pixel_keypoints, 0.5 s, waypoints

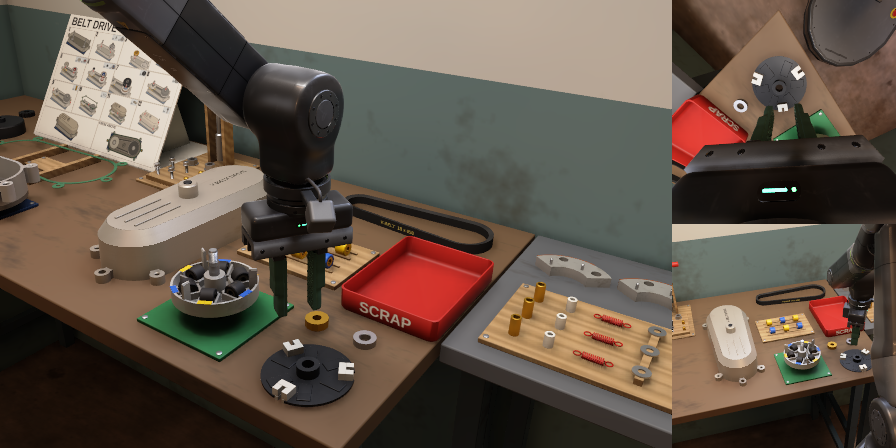R -44 86 731, -2 90 44, -92 15 -36, 29. Camera 497, 2 -90 -43

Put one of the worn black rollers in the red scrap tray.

R378400574401540556366539580
